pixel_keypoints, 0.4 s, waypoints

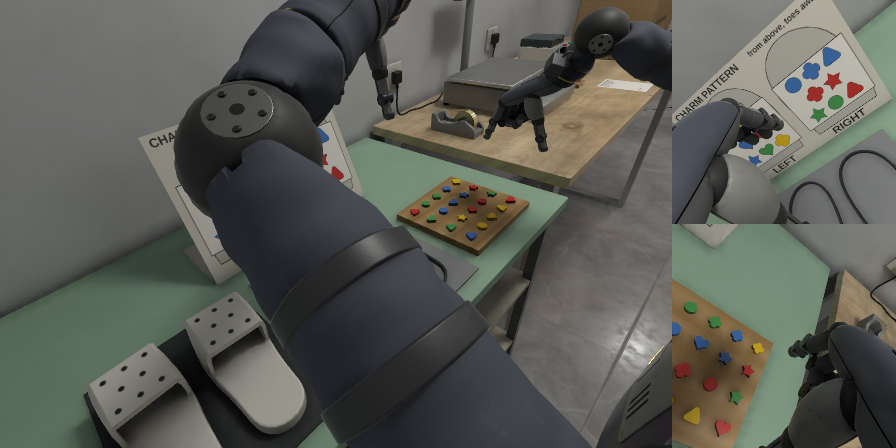R 365 -173 751, 12 82 55, -64 -36 68, 72, tips 15 -12 123, 16 105 124, 6 43 74, -10 40 66, -22 39 60. L 35 -182 559, 10 81 58, 67 38 -64, 96, tips 15 12 123, 21 -106 124, 4 -106 125, -13 -107 122, -28 -104 102. Camera 491, -10 -81 -58

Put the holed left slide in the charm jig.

R668308507680403512638387508t500500500i500500500m500500500r500500500l500500500 L516188499
